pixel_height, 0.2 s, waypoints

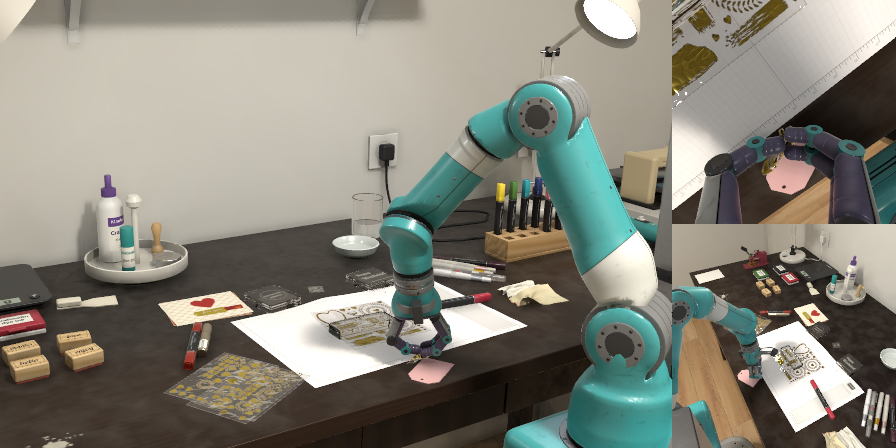R 141 571 1191, 13 98 17, 99 -13 -3, 0, tips 0 -6 107, 10 7 108, -10 6 108. Camera 581, 0 29 96, 100 -1 0

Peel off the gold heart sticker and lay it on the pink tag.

R426356011500489503500t500501500i500499499m500500501
